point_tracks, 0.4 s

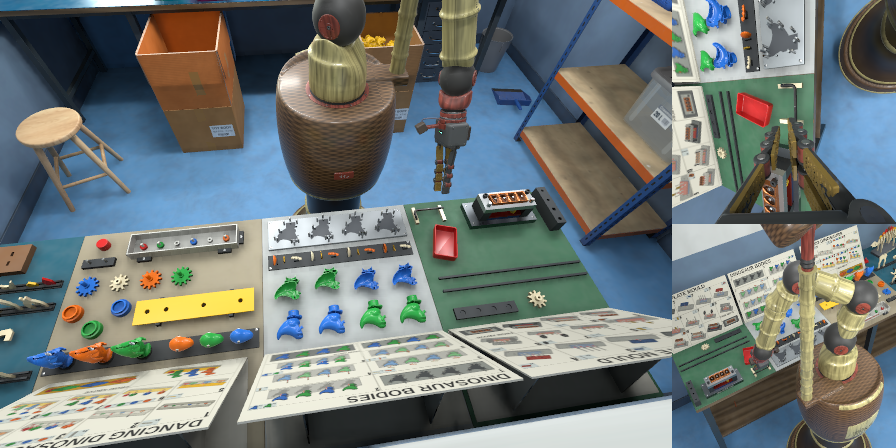R 302 -107 929, 5 87 49, -13 -48 87, 13. Base. Camera 800, 2 -56 -83
0: (448.3, 142.2, 0.869)
1: (445.5, 186.9, 0.915)
2: (440.7, 182.4, 0.943)
base: (0.000, 0.000, 0.000)

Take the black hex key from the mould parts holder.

0: (428.4, 155.4, 0.919)
1: (427.7, 198.0, 0.955)
2: (423.6, 194.2, 0.984)
